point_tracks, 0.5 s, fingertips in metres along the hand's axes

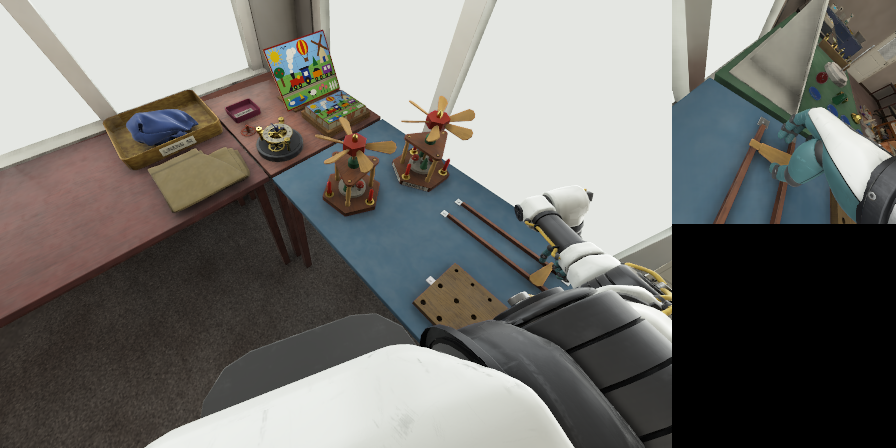R 618 121 731, 0 55 83, 58 68 -45, 40, tips 15 19 124, 23 74 125, 7 75 125, -10 40 66, -22 39 60. Base. Camera 732, 0 -55 -83
0: (586.7, 245.4, 0.631)
1: (542.4, 257.9, 0.745)
2: (562.9, 273.9, 0.717)
3 thumb: (0.015, 0.019, 0.124)
4 index: (0.023, 0.074, 0.125)
5 middle: (0.007, 0.075, 0.125)
6 ring: (-0.010, 0.040, 0.066)
7 little: (-0.022, 0.039, 0.060)
base: (0.000, 0.000, 0.000)

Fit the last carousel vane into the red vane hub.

0: (580.5, 250.4, 0.643)
1: (537.9, 261.6, 0.757)
2: (558.1, 277.5, 0.730)
3 thumb: (0.015, 0.018, 0.124)
4 index: (0.023, 0.075, 0.125)
5 middle: (0.006, 0.075, 0.125)
7 little: (-0.021, 0.039, 0.060)
